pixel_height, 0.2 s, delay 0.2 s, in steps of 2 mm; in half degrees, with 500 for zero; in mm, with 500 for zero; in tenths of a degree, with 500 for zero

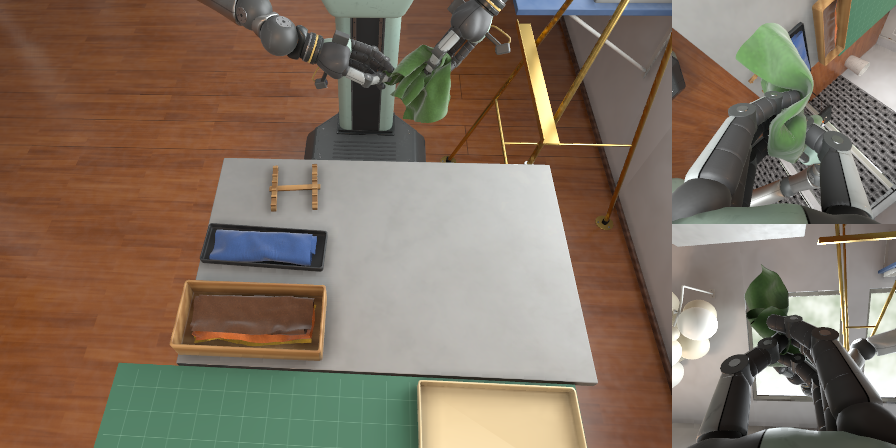R 77 725 844, 92 37 -11, 10 4 99, 0, tips 0 -4 145, 23 -8 143, 0 9 150, -23 -4 143. L 176 701 836, -61 74 -27, -44 -60 -67, 0, tips 0 7 144, 23 7 143, 0 -8 150, -23 4 143. Base. Camera 1870, -3 84 54, 100 4 0

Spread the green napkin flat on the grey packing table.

R385069582486501522501t500514492i500500500m500483493r500500500 L435067584513488511500t500486492i500501500m500516493r500501500 B500500500
